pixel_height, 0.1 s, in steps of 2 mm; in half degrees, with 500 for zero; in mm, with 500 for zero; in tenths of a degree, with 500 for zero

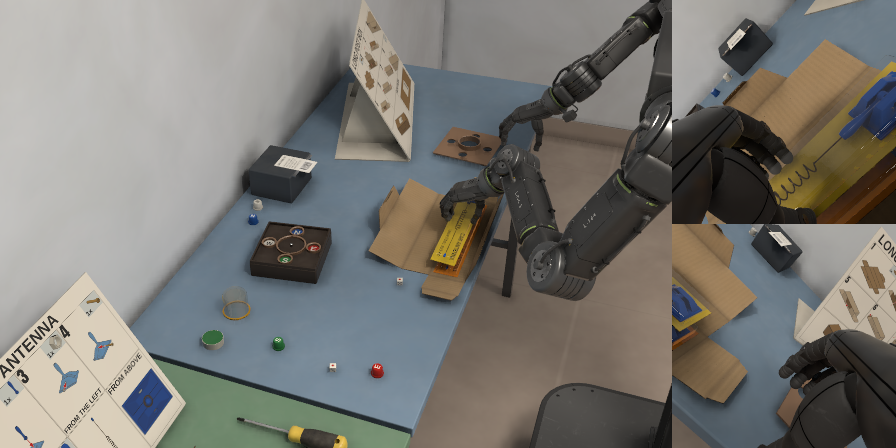R 404 1024 1681, -8 100 3, -95 -9 29, 62, tips 12 2 105, 18 77 106, 3 76 105, -10 77 102, -23 78 91. L 250 1087 1487, -6 100 4, 90 7 -44, 39, tips 13 -14 104, 18 -65 105, 3 -65 105, -10 -65 102, -23 -61 92. Base. Camera 1920, -1 60 80, 100 3 0

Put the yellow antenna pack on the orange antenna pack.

R520142448500500500501t500500500i500500500m500500500r500500500l500500500 L464220408496498494485t501479495i500513498m500506499r500503500l500499500 B500500500
